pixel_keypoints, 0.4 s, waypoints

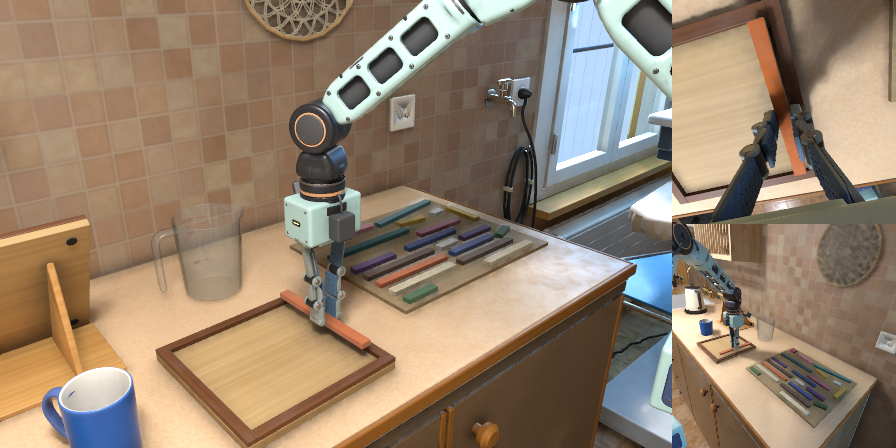R -16 126 868, 1 92 39, 76 -26 60, 17. Base. Camera 513, -1 -92 -39

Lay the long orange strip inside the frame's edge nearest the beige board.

R487529509480641510497630507
